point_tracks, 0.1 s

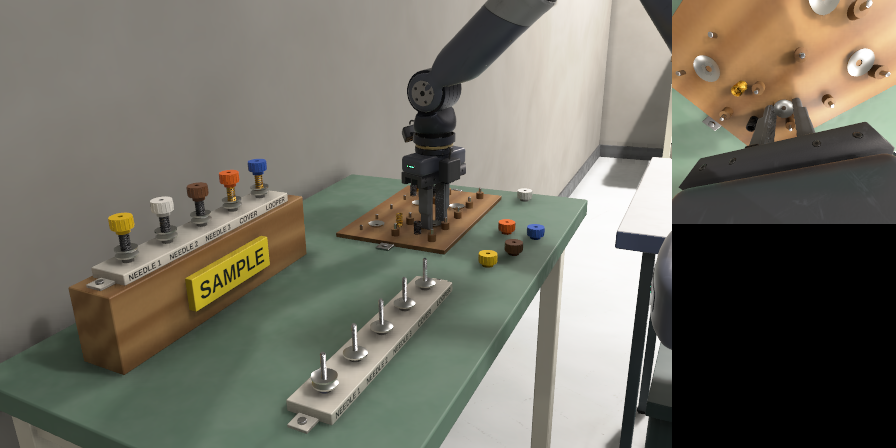R 171 -8 1124, 5 94 35, 77 -26 59, 26. Base. Camera 410, -5 -94 -35
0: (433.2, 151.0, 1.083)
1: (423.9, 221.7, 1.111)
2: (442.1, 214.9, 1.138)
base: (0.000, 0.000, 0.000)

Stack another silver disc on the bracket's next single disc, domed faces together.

0: (433.2, 149.7, 1.081)
1: (425.7, 219.8, 1.112)
2: (440.3, 214.4, 1.134)
